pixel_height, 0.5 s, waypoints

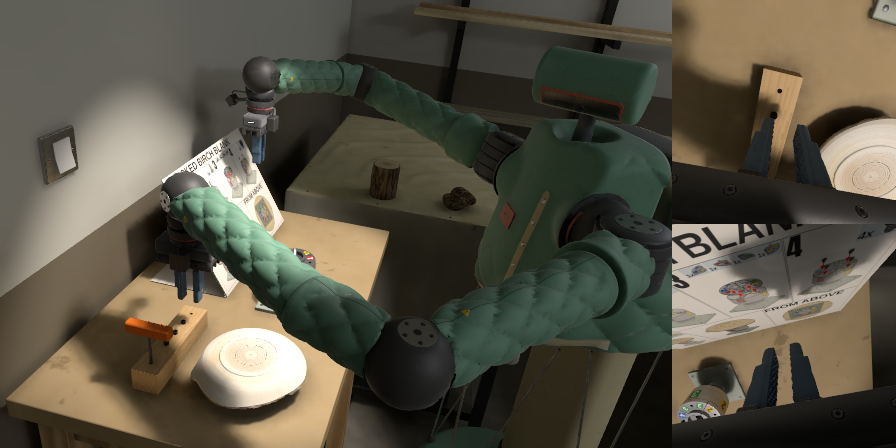R -151 498 1332, 0 100 0, 24 0 97, 14. L -224 626 890, 1 100 0, 98 -1 -22, 22. Camera 739, 4 45 89, 100 -10 0

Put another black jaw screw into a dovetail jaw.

R257156241500500500500 L182301097500501501500
